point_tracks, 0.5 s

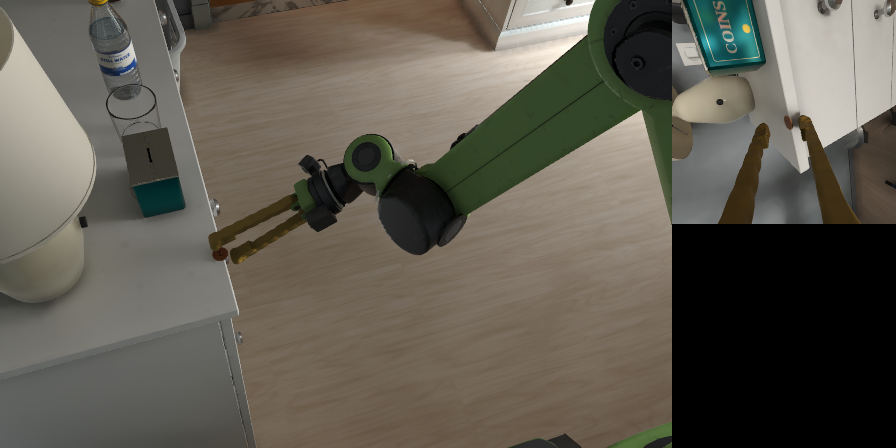R -164 36 991, -86 47 21, 41 38 83, 45. Camera 1722, 5 -56 -83
0: (294.2, 209.1, 0.966)
1: (216.3, 238.5, 0.964)
2: (239.5, 253.5, 1.018)

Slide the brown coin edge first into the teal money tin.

0: (293.1, 209.1, 0.969)
1: (223.4, 243.8, 0.984)
2: (230.6, 248.5, 1.001)
